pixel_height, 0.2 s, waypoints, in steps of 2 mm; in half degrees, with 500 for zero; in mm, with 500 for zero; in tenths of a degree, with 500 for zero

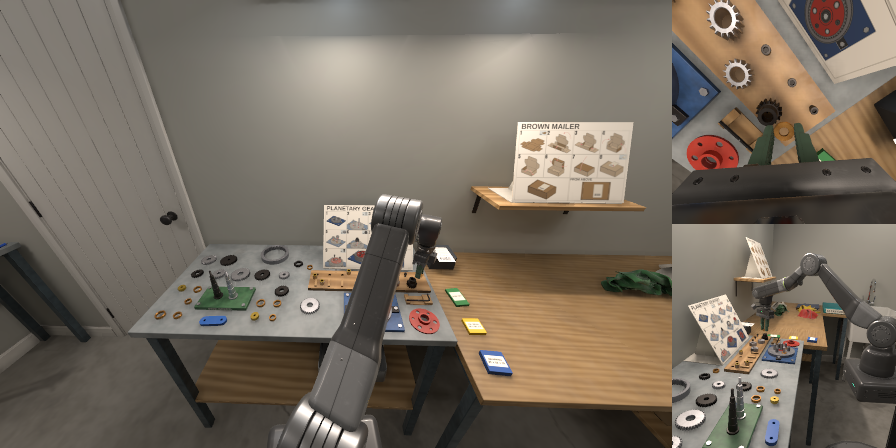R 344 627 711, 0 100 0, 59 0 80, 26. Base. Camera 1553, 0 49 87, 100 0 0

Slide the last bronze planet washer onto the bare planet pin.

R410274467500510500491 B500500500
